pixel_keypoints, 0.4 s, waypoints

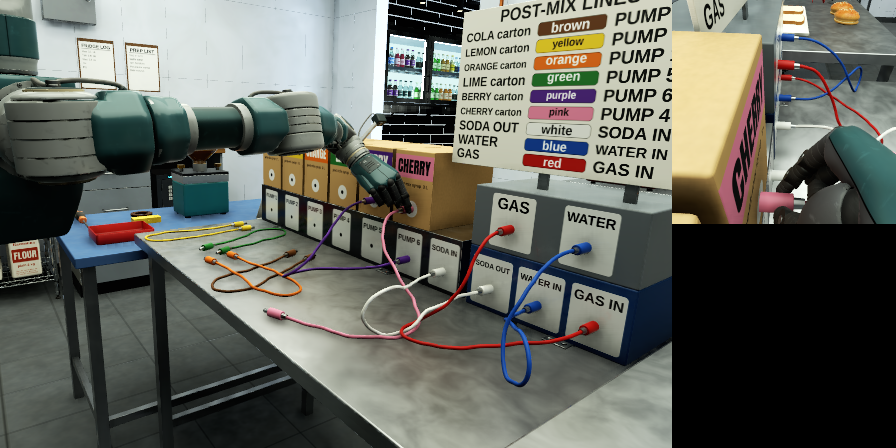R 149 -41 1081, 51 77 38, 37 21 -91, 0, tips 10 43 122, 15 67 126, 6 45 62, -10 43 56, -22 42 51. Base. Camera 1195, 3 -97 -23

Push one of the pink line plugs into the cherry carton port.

R540406501563470502567473502t510521490i507462484m500500500r500500500l500500500 B500500500
